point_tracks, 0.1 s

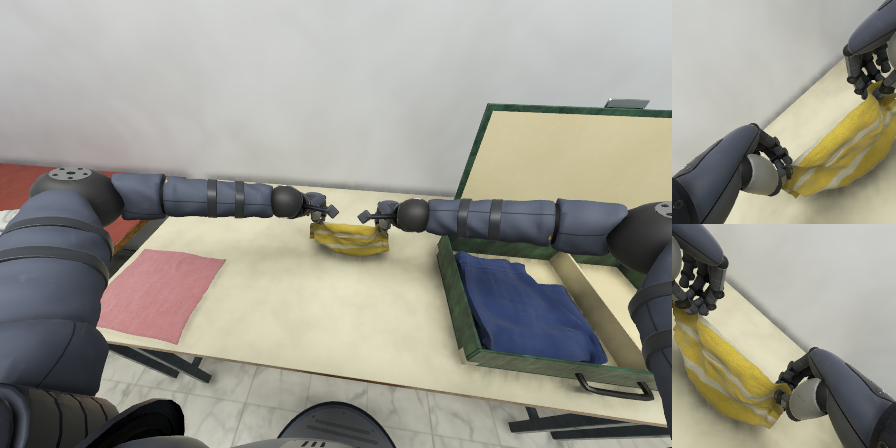R 136 12 688, -5 58 81, -6 -81 58, 0, tips 17 43 122, 22 57 126, 4 55 124, -12 51 122, -27 53 109. L -49 -11 699, 9 59 80, -30 78 -55, 0, tips 16 -45 122, 20 -58 126, 4 -56 124, -12 -52 122, -28 -54 109. Base. Head 10 45. Camera 615, 0 -71 -71
0: (388.8, 200.9, 0.591)
1: (379.9, 229.5, 0.682)
2: (378.8, 224.2, 0.694)
3: (0.017, 0.043, 0.122)
4: (0.022, 0.057, 0.126)
5: (0.004, 0.055, 0.124)
6: (-0.012, 0.051, 0.122)
7: (-0.027, 0.053, 0.109)
10: (312.9, 192.5, 0.603)
11: (318.1, 222.0, 0.693)
12: (320.3, 217.1, 0.704)
13: (0.016, -0.045, 0.122)
14: (0.020, -0.058, 0.126)
15: (0.004, -0.056, 0.124)
16: (-0.012, -0.052, 0.122)
17: (-0.028, -0.054, 0.109)
base: (0.000, 0.000, 0.000)
head: (0.173, 0.786)

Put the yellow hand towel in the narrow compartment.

0: (388.0, 207.3, 0.590)
1: (379.4, 235.6, 0.681)
2: (378.2, 230.2, 0.692)
3: (0.018, 0.058, 0.116)
4: (0.020, 0.045, 0.121)
5: (0.004, 0.051, 0.123)
10: (312.5, 199.0, 0.603)
11: (317.4, 228.5, 0.691)
12: (319.6, 223.6, 0.703)
13: (0.017, -0.058, 0.116)
14: (0.020, -0.045, 0.121)
15: (0.005, -0.053, 0.122)
